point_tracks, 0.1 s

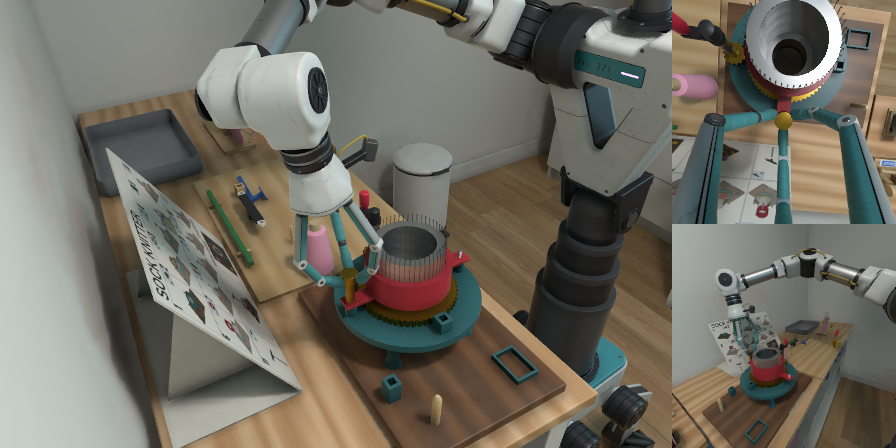R 19 72 732, 24 72 64, 8 65 -76, 20, tips 0 -17 199, 14 8 199, -15 7 197. Base. Camera 648, -5 -81 -58
0: (327.0, 211.1, 0.655)
1: (346.8, 263.6, 0.747)
2: (349.6, 283.9, 0.717)
3: (0.000, -0.017, 0.199)
4: (0.014, 0.008, 0.199)
5: (-0.015, 0.007, 0.197)
base: (0.000, 0.000, 0.000)

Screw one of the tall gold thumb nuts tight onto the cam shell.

0: (326.9, 212.1, 0.656)
1: (347.5, 267.4, 0.743)
2: (349.4, 280.9, 0.723)
3: (0.000, -0.016, 0.199)
4: (0.012, 0.007, 0.198)
5: (-0.013, 0.006, 0.197)
